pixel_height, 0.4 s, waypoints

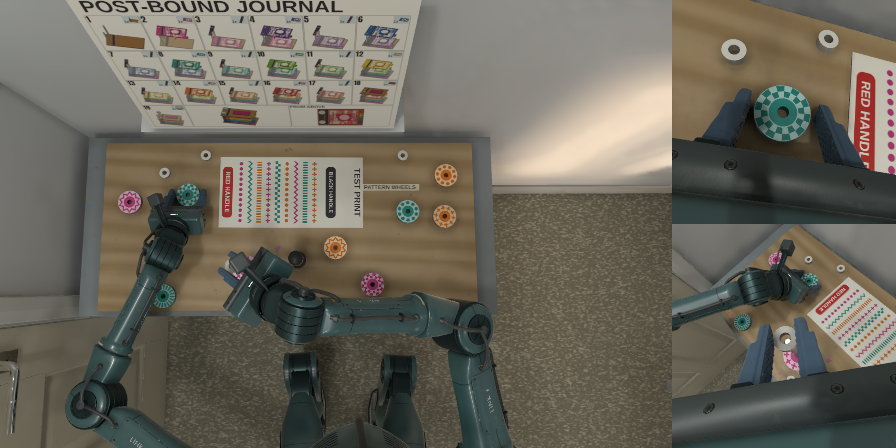R -175 857 40, -61 70 38, 53 1 85, 22. L -341 1153 219, 0 69 72, 100 0 0, 63. Base. Camera 1185, 1 99 13, 100 -1 0

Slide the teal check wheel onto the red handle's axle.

R233265304500500500478 L187193031500500500449 B501500500
